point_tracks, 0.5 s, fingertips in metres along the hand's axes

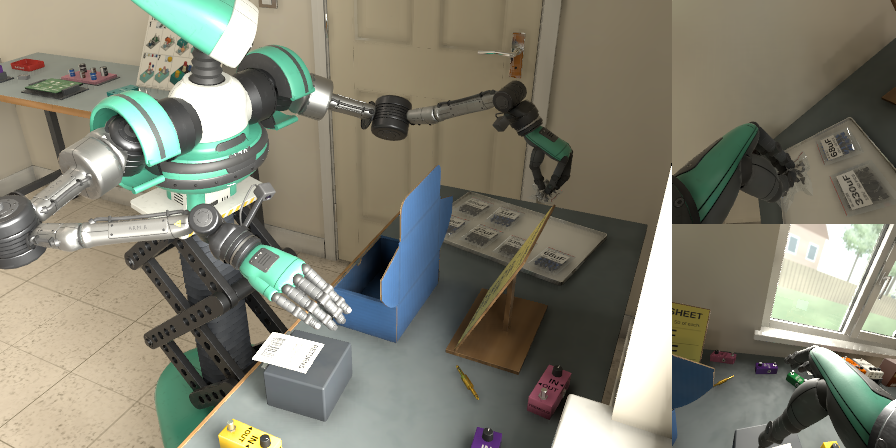R -22 128 1009, 60 70 39, 52 2 -85, 96, tips 15 -12 123, 21 106 124, 4 106 125, -13 107 122, -28 104 102. L 473 -80 1426, 9 88 47, -84 -20 51, 0, tips 15 -32 123, 21 -47 125, 5 -47 125, -13 -47 121, -28 -49 109. Base. Camera 1598, -4 -87 -49
0: (272.3, 252.3, 0.963)
1: (303.5, 299.8, 1.059)
2: (340.8, 309.4, 0.960)
3 thumb: (0.015, -0.012, 0.123)
4 index: (0.021, 0.106, 0.124)
5 middle: (0.004, 0.106, 0.125)
6 ring: (-0.013, 0.107, 0.122)
7 little: (-0.028, 0.104, 0.102)
10: (552.6, 136.0, 1.369)
11: (543.9, 186.2, 1.431)
12: (553.1, 187.7, 1.421)
13 thumb: (0.015, -0.032, 0.123)
14 index: (0.021, -0.047, 0.125)
15 middle: (0.005, -0.047, 0.125)
16 ring: (-0.013, -0.047, 0.121)
17 little: (-0.028, -0.049, 0.109)
base: (0.000, 0.000, 0.000)

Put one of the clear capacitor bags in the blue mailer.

0: (272.1, 252.3, 0.963)
1: (303.3, 299.9, 1.059)
2: (340.6, 309.4, 0.960)
10: (498.6, 141.1, 1.359)
11: (491.7, 191.5, 1.421)
12: (500.6, 193.0, 1.411)
13 thumb: (0.016, -0.044, 0.120)
14 index: (0.020, -0.039, 0.121)
15 middle: (0.005, -0.043, 0.123)
16 ring: (-0.013, -0.048, 0.121)
